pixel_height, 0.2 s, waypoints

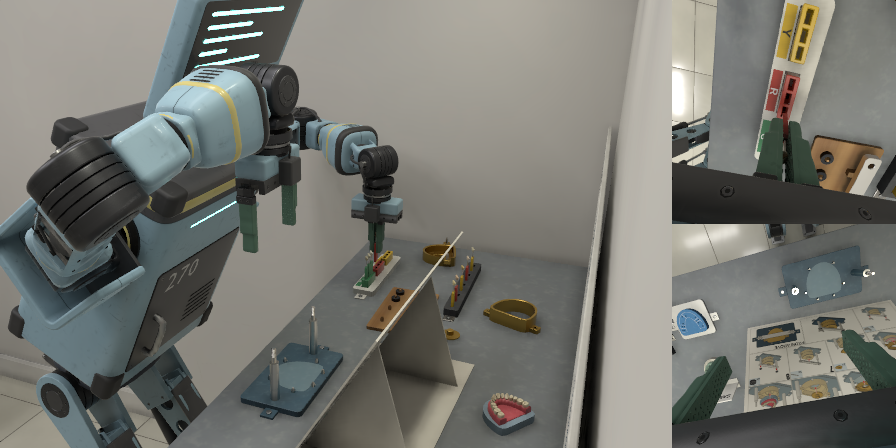R -96 358 941, 0 100 0, 39 0 92, 110. L 98 607 1484, 0 100 1, 93 0 -38, 5. Base. Camera 693, 0 35 94, 100 0 0

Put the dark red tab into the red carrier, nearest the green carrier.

R270229334 L375248080500500500495
